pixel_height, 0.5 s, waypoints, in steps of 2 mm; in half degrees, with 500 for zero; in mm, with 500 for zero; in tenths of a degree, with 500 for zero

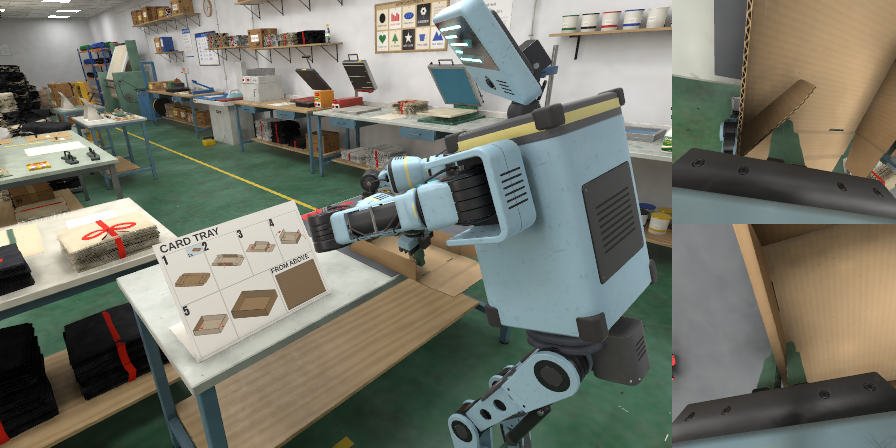R 105 642 1387, 0 100 0, 65 0 -76, 9. L 238 632 1137, 22 96 18, 73 -28 62, 0. Base. Camera 1474, -2 40 92, 100 5 0

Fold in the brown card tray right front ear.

R371232416501500500491 L405259421501500500500 B500500500
